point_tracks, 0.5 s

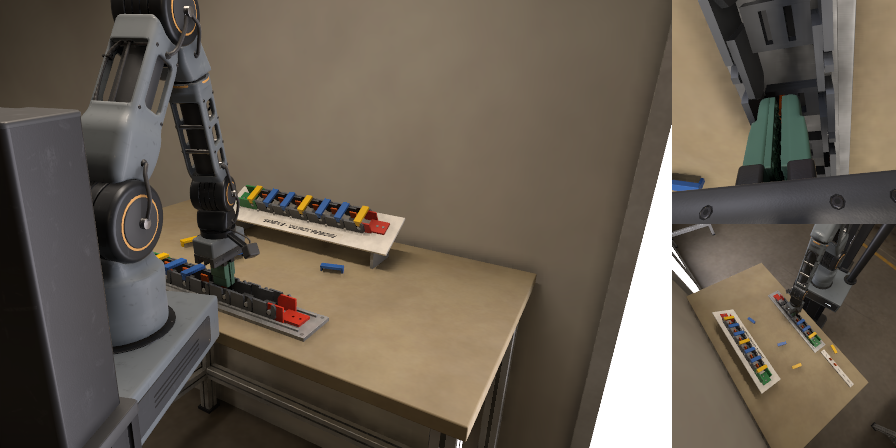R -234 113 1011, 2 92 38, -51 34 -79, 3. Base. Camera 489, 3 -95 -33
0: (216.6, 224.1, 0.965)
1: (226.7, 274.9, 1.020)
2: (219.1, 279.6, 1.002)
base: (0.000, 0.000, 0.000)

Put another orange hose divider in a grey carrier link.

0: (216.4, 224.7, 0.964)
1: (227.4, 274.8, 1.022)
2: (218.2, 280.6, 1.000)
